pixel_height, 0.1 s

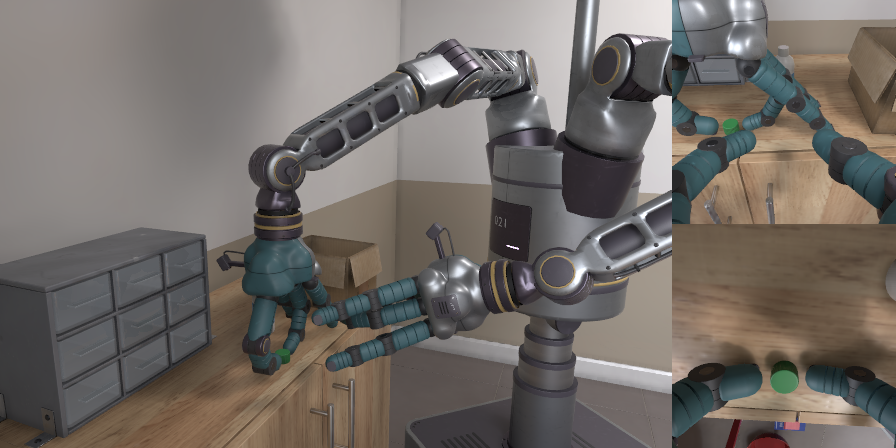R -99 440 873, 0 100 0, 34 0 94, 40, tips 0 -36 208, 37 161 210, 0 33 210, -37 164 207. L 49 351 904, -84 31 44, 46 0 89, 60, tips 0 45 232, 37 -161 210, 0 -43 234, -37 -165 206. Camera 442, 0 21 98, 100 0 0

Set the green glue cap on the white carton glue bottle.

R281359002500500500490t500507500i500505495m500495500r500500500 L362307090500500500501t500501500i500496496m500500500r500500500
